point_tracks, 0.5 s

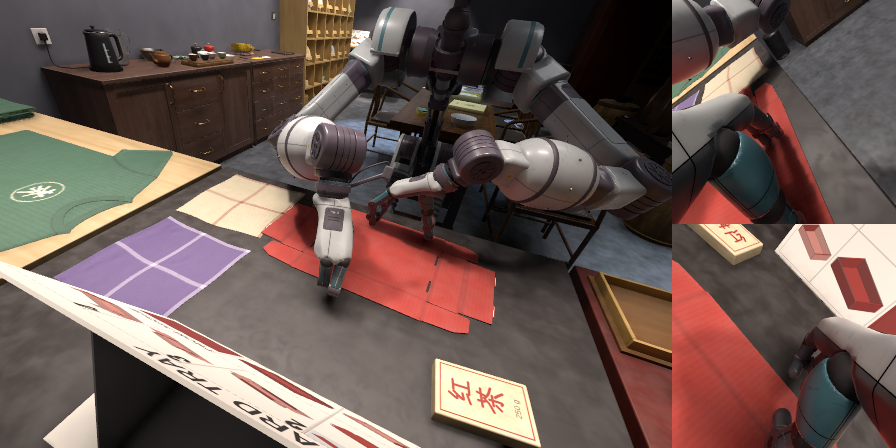R -5 104 624, -8 70 71, -11 70 -71, 27, tips 24 25 133, 25 91 135, 9 55 93. L 168 3 787, -9 82 56, 90 31 -31, 119, tips 22 14 152, 30 -128 154, 6 -130 154. Base. Camera 1271, 10 -82 -56
0: (337.5, 234.1, 0.539)
1: (334.0, 264.7, 0.641)
2: (331.4, 283.4, 0.608)
3: (0.024, 0.025, 0.133)
4: (0.025, 0.091, 0.135)
5: (0.009, 0.055, 0.093)
10: (410.7, 182.5, 0.720)
11: (426.8, 232.8, 0.766)
12: (374.7, 216.2, 0.808)
13: (0.022, 0.014, 0.152)
14: (0.030, -0.128, 0.154)
15: (0.006, -0.130, 0.154)
base: (0.000, 0.000, 0.000)

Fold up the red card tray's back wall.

0: (337.4, 234.8, 0.540)
1: (333.9, 265.2, 0.641)
2: (331.4, 283.9, 0.608)
4: (0.024, 0.091, 0.135)
10: (410.7, 188.7, 0.730)
11: (425.3, 238.4, 0.776)
12: (374.4, 220.5, 0.819)
14: (0.030, -0.129, 0.154)
15: (0.006, -0.130, 0.155)
